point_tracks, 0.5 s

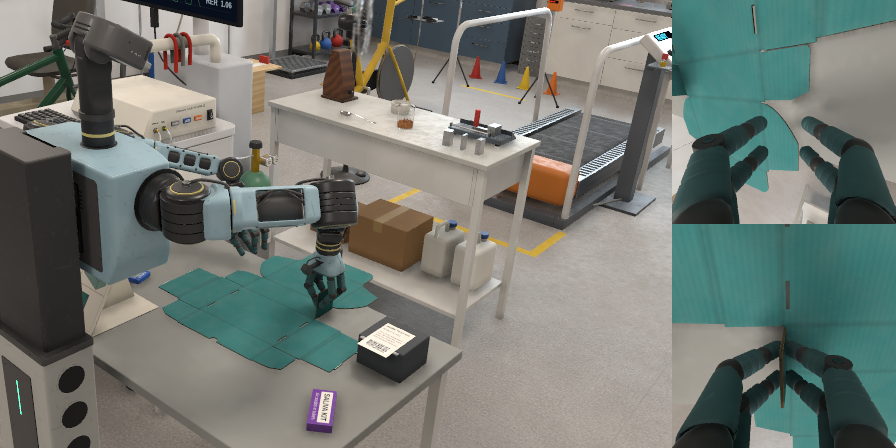R -29 185 1824, -7 91 41, -80 -30 52, 0, tips 18 -6 130, 19 6 130, -19 7 130, -19 -6 130. L -227 65 2025, 27 95 13, -72 12 68, 35, tips 19 26 131, 19 -25 131, -19 -26 131, -19 26 131. Base. Camera 968, 7 -91 -41
0: (326.6, 254.9, 1.774)
1: (326.4, 299.9, 1.818)
2: (320.0, 297.0, 1.829)
3: (0.018, -0.006, 0.130)
4: (0.019, 0.006, 0.130)
5: (-0.019, 0.007, 0.130)
6: (-0.019, -0.006, 0.130)
10: (238.8, 204.7, 2.010)
11: (245.2, 247.8, 2.044)
12: (258.1, 245.9, 2.006)
13: (0.019, 0.026, 0.131)
14: (0.019, -0.025, 0.131)
15: (-0.019, -0.026, 0.131)
16: (-0.019, 0.026, 0.131)
base: (0.000, 0.000, 0.000)

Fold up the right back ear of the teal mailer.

0: (338.8, 248.6, 1.810)
1: (338.6, 293.0, 1.853)
2: (332.4, 290.1, 1.865)
3: (0.019, 0.011, 0.119)
4: (0.019, -0.021, 0.112)
5: (-0.019, -0.021, 0.112)
6: (-0.019, 0.022, 0.112)
10: (238.8, 204.7, 2.010)
11: (245.1, 247.8, 2.044)
12: (258.0, 245.9, 2.006)
13: (0.019, 0.025, 0.131)
14: (0.019, -0.026, 0.131)
16: (-0.019, 0.025, 0.132)
